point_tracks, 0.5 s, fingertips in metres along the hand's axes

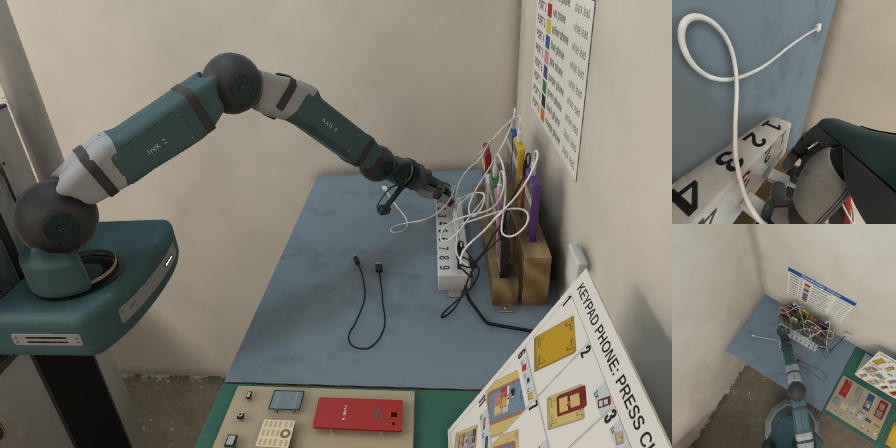R 273 -54 1234, 88 47 6, 11 -34 94, 11, tips 18 28 106, 18 64 108, 6 44 73. Base. Camera 606, -11 -88 -46
0: (408.2, 174.7, 1.227)
1: (454.4, 201.4, 1.220)
2: (453.2, 197.5, 1.248)
3 thumb: (0.018, 0.028, 0.106)
4 index: (0.018, 0.064, 0.108)
5 middle: (0.006, 0.044, 0.073)
base: (0.000, 0.000, 0.000)

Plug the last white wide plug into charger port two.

0: (408.9, 168.1, 1.221)
1: (455.4, 194.8, 1.215)
2: (454.2, 191.2, 1.242)
3 thumb: (0.018, 0.030, 0.106)
5 middle: (0.006, 0.044, 0.074)
